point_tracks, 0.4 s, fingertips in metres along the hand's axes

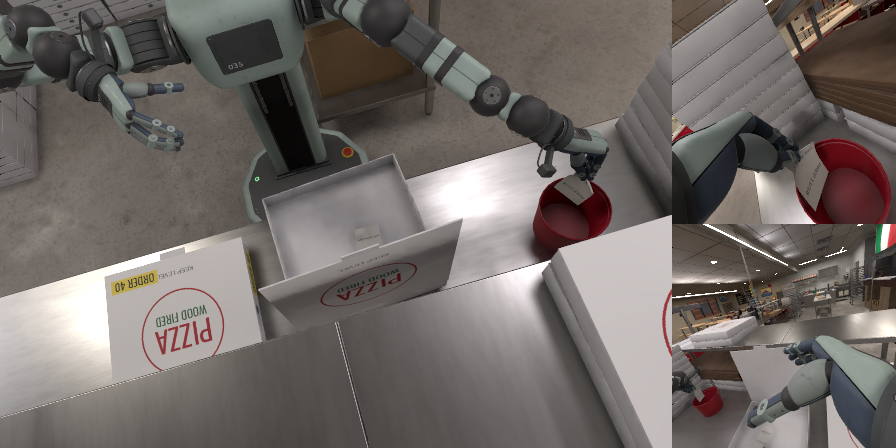R -244 -173 809, 94 5 32, 12 87 -48, 81, tips 13 -10 103, 18 89 104, 3 90 105, -11 90 102. L 473 -94 990, 33 59 74, -94 27 21, 0, tips 13 -33 105, 19 -42 105, 3 -38 105, -11 -38 102. Camera 2057, -13 -38 -92
0: (90.4, 101.0, 0.770)
1: (176.8, 86.2, 0.833)
2: (175.3, 136.5, 0.785)
3 thumb: (0.013, -0.010, 0.103)
4 index: (0.018, 0.089, 0.104)
5 middle: (0.003, 0.090, 0.105)
6 ring: (-0.011, 0.090, 0.102)
10: (588.3, 126.6, 0.902)
11: (581.3, 174.5, 0.992)
12: (592.3, 171.4, 0.988)
13 thumb: (0.013, -0.033, 0.105)
14 index: (0.019, -0.042, 0.105)
15 middle: (0.003, -0.038, 0.105)
16 ring: (-0.011, -0.038, 0.102)

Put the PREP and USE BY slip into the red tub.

0: (90.5, 100.8, 0.770)
1: (176.9, 86.0, 0.833)
2: (175.4, 136.2, 0.785)
10: (592.8, 141.2, 0.895)
11: (586.4, 186.1, 0.987)
12: (598.1, 184.0, 0.981)
13 thumb: (0.014, -0.048, 0.100)
14 index: (0.017, -0.034, 0.102)
15 middle: (0.004, -0.034, 0.103)
